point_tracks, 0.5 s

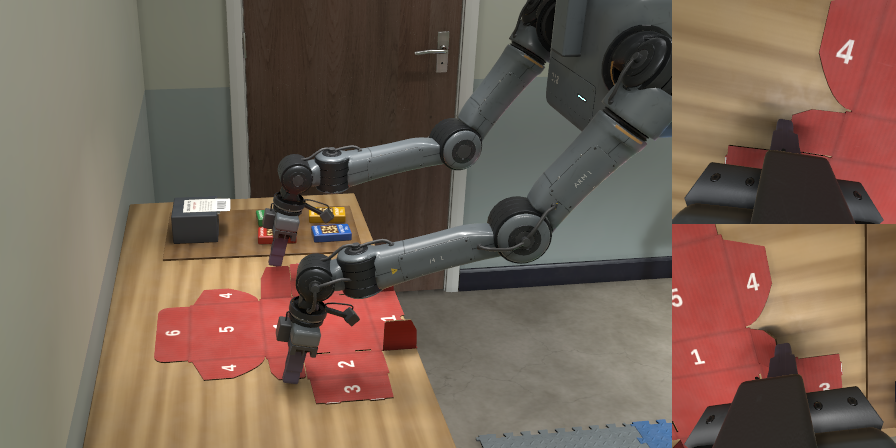R -133 79 1907, -23 89 39, -13 -43 90, 0. L -83 282 1598, -23 90 37, -14 -41 90, 0. Base. Camera 948, 1 -91 -42
0: (286.0, 210.3, 1.861)
1: (275.1, 261.0, 1.898)
2: (274.5, 256.8, 1.916)
10: (304.4, 319.3, 1.553)
11: (289.8, 371.6, 1.607)
12: (290.8, 377.7, 1.589)
base: (0.000, 0.000, 0.000)

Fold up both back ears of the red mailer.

0: (289.5, 232.4, 1.802)
1: (278.2, 284.5, 1.839)
2: (277.5, 280.0, 1.857)
10: (304.8, 319.5, 1.557)
11: (290.1, 371.2, 1.611)
12: (291.1, 377.5, 1.593)
